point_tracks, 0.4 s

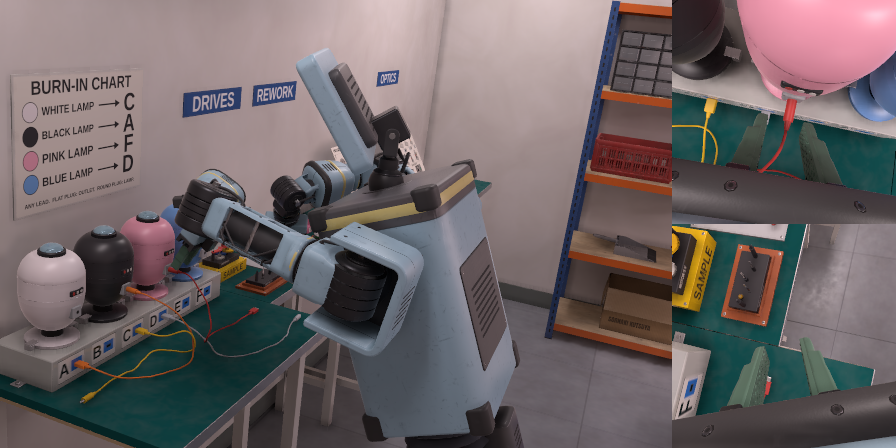R -141 72 1988, -10 71 69, 99 9 5, 34. L -374 91 1775, -55 73 42, 38 -22 90, 34. Base. Camera 807, 10 -95 -28
0: (285.4, 217.6, 1.905)
1: (273.1, 248.5, 1.986)
2: (292.8, 250.2, 1.989)
10: (204.3, 224.9, 1.725)
11: (187.2, 257.7, 1.800)
12: (174.4, 263.7, 1.751)
base: (0.000, 0.000, 0.000)

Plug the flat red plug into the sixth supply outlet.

0: (258.2, 243.5, 1.873)
1: (251.9, 272.9, 1.962)
2: (271.2, 276.1, 1.954)
10: (201.9, 227.8, 1.644)
11: (180.1, 263.4, 1.709)
12: (170.6, 270.9, 1.658)
